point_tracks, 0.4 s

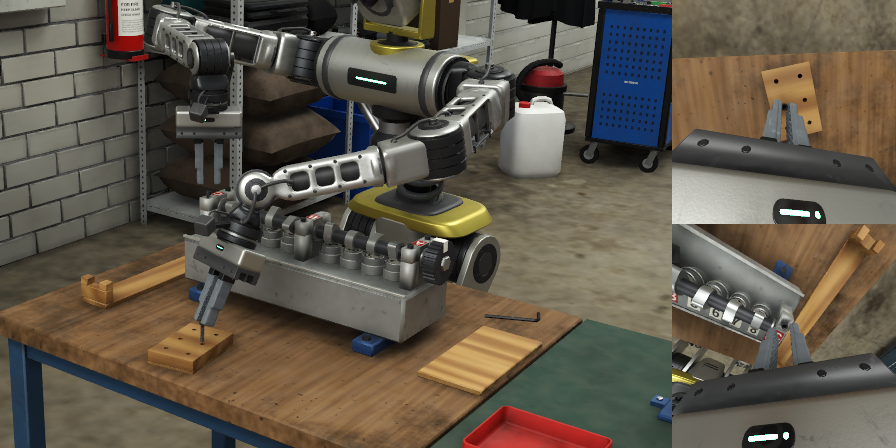R -221 -83 1920, -4 95 32, -99 1 -14, 18. L -199 141 1687, -37 93 1, -64 -27 72, 9. Base. Camera 738, 4 -95 -31
0: (207.9, 107.9, 1.882)
1: (218.9, 175.4, 1.923)
2: (196.9, 175.4, 1.917)
10: (234.0, 242.2, 1.685)
11: (199.9, 311.9, 1.697)
12: (210.3, 318.1, 1.677)
base: (0.000, 0.000, 0.000)

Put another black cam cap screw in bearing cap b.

0: (208.0, 107.9, 1.882)
1: (218.9, 175.4, 1.923)
2: (196.9, 175.5, 1.917)
10: (246.6, 188.8, 1.672)
11: (213.7, 259.2, 1.689)
12: (219.7, 263.4, 1.672)
